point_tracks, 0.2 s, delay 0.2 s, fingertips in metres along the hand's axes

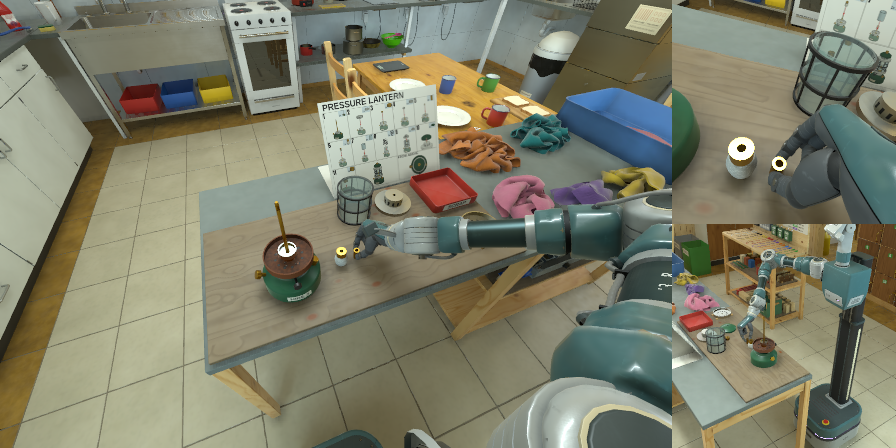R 58 72 714, -41 66 63, -18 -74 65, 3, tips 15 33 124, 16 58 125, 7 45 63, -10 42 56, -22 42 51. Base. Head -20 48. Camera 625, 0 -67 -74
0: (380.0, 220.0, 0.638)
1: (357.6, 253.5, 0.707)
2: (355.6, 246.5, 0.722)
3 thumb: (0.015, 0.033, 0.124)
4 index: (0.016, 0.058, 0.125)
5 middle: (0.007, 0.045, 0.063)
6 ring: (-0.010, 0.042, 0.056)
7 little: (-0.022, 0.042, 0.051)
base: (0.000, 0.000, 0.000)
head: (-0.348, 0.836)

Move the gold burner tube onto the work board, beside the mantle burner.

0: (379.7, 223.0, 0.646)
1: (357.8, 256.2, 0.714)
2: (355.6, 248.2, 0.731)
3 thumb: (0.015, 0.030, 0.124)
4 index: (0.016, 0.060, 0.125)
5 middle: (0.007, 0.045, 0.062)
6 ring: (-0.011, 0.042, 0.056)
7 little: (-0.022, 0.042, 0.050)
